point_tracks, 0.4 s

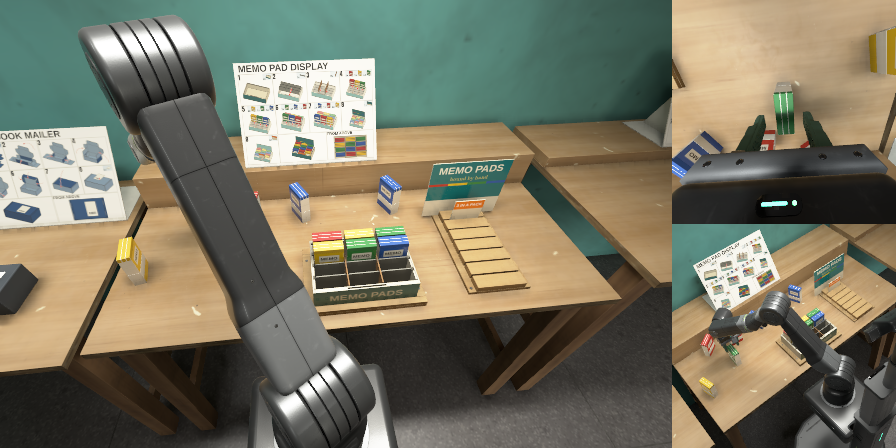R -329 -27 835, 0 72 70, -100 6 -6, 54. Base. Head -6 44. Camera 698, 0 -72 -70
0: (195.7, 175.1, 0.752)
1: (223.9, 211.9, 0.838)
2: (195.2, 213.5, 0.833)
base: (0.000, 0.000, 0.000)
head: (-0.110, 0.771)

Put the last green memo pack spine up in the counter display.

0: (198.8, 182.6, 0.771)
1: (226.1, 217.9, 0.856)
2: (198.1, 219.4, 0.852)
head: (-0.108, 0.771)
